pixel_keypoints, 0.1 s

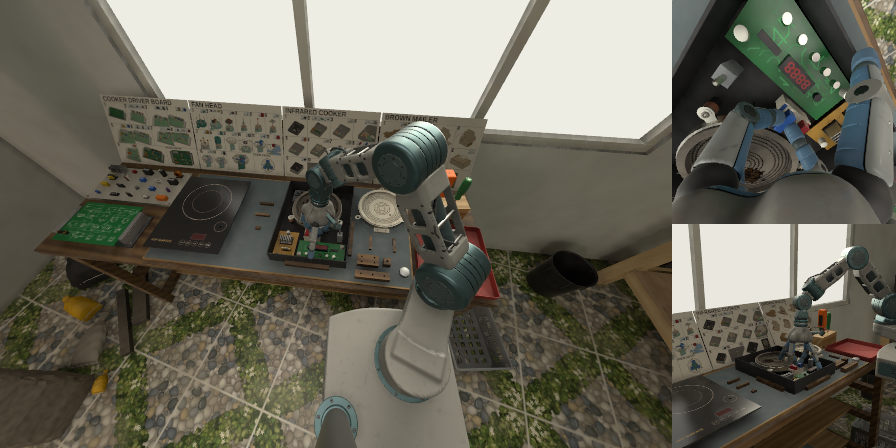R -72 24 828, -13 60 79, -98 -17 -3, 6, tips 0 -11 156, 109 0 150, 0 14 156, -107 0 151. Base. Head 3 55. Camera 762, 0 -57 -82

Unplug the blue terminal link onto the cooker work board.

R482473485481506487477504487t500526482i493500504m500461469r507500504 B500500500 E500499
